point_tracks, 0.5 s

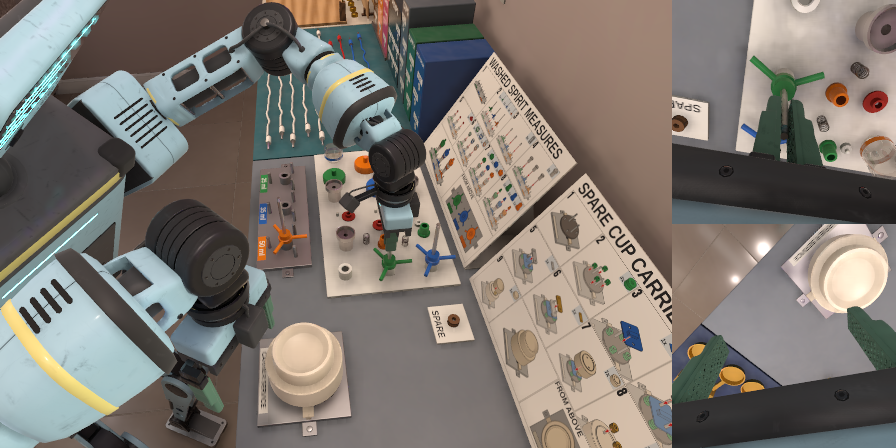R -118 166 568, 4 70 71, 41 -66 63, 110. L 105 35 890, 3 70 72, -9 -71 70, 7. Base. Camera 755, -4 -70 -71
0: (218.5, 301.3, 0.483)
1: (209.5, 404.9, 0.528)
2: (266.4, 315.7, 0.609)
10: (392.9, 195.4, 0.804)
11: (388.0, 235.9, 0.899)
12: (390.4, 246.3, 0.880)
base: (0.000, 0.000, 0.000)

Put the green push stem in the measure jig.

10: (394.1, 177.7, 0.775)
11: (389.2, 222.9, 0.868)
12: (391.0, 230.6, 0.854)
